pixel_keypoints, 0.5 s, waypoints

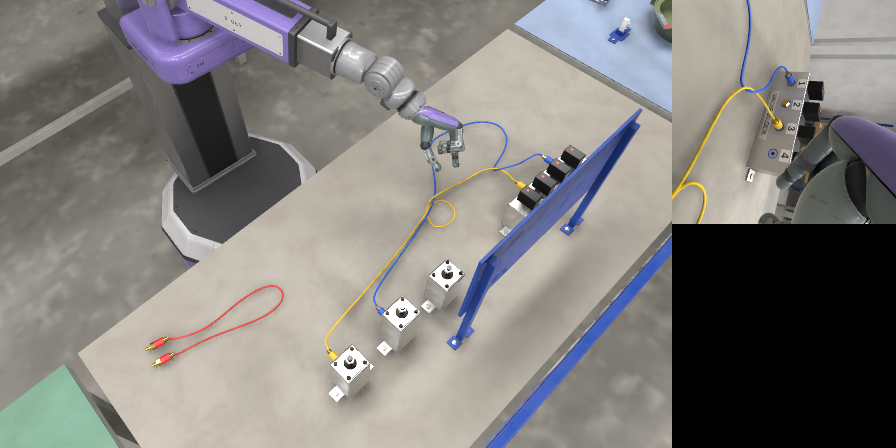R 241 -132 1168, 18 97 19, 98 -19 9, 9, tips 15 27 122, 15 67 123, 6 36 87, -8 31 78, -18 33 69. Base. Camera 1053, -4 -52 -85

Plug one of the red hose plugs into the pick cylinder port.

R538384456523469461539472455t500500501i500500500m500500500r500500500l500500501
